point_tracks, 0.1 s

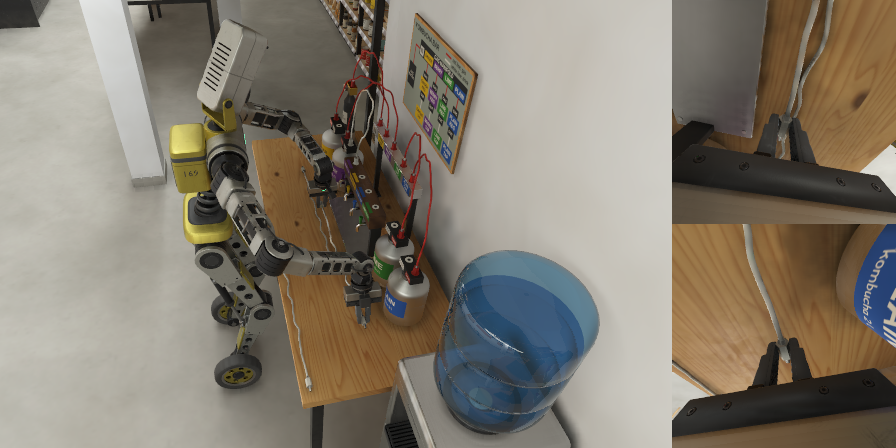R 87 301 1563, 5 88 48, 98 -13 13, 16. L -59 -81 1979, -6 63 77, -97 15 -19, 16. Base. Camera 1321, 4 -74 -67
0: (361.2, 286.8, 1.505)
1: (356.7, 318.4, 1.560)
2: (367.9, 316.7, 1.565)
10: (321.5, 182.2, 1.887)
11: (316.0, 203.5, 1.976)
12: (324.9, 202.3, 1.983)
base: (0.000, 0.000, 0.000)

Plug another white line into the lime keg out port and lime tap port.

0: (360.7, 283.6, 1.483)
1: (359.8, 313.1, 1.549)
2: (366.3, 312.3, 1.549)
10: (320.4, 176.0, 1.879)
11: (317.9, 199.5, 1.962)
12: (322.8, 198.7, 1.966)
